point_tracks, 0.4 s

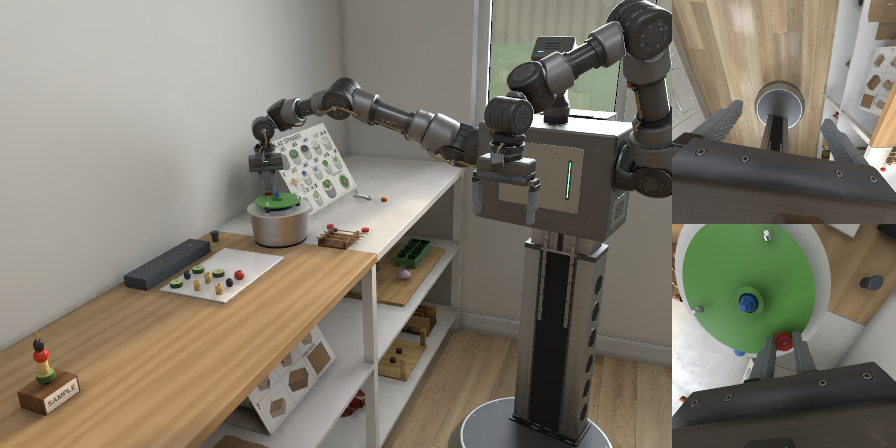R -226 -111 2041, 4 94 34, -99 9 -13, 24. L 356 -23 1304, 4 94 35, -76 -19 62, 110. Base. Camera 743, -4 -94 -34
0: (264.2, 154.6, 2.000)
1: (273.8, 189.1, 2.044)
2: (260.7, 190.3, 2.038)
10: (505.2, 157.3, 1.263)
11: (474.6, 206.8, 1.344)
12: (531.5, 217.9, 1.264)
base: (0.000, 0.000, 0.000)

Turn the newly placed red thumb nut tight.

0: (264.6, 157.0, 2.003)
1: (270.6, 191.8, 2.045)
2: (264.7, 192.3, 2.043)
10: (504.8, 157.4, 1.263)
11: (474.2, 206.9, 1.344)
12: (531.1, 218.0, 1.264)
